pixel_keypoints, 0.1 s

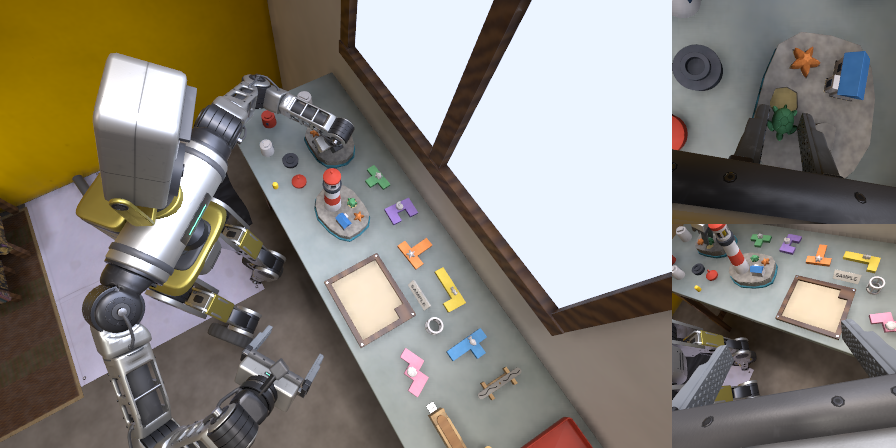R -89 251 778, 34 -34 87, 88 43 -18, 110. L -43 -276 1304, -28 -3 96, 82 -53 22, 30. Base. Camera 1175, 0 -38 -92

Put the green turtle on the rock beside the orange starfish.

R426745500 L493364509489370507479378509 B500500500
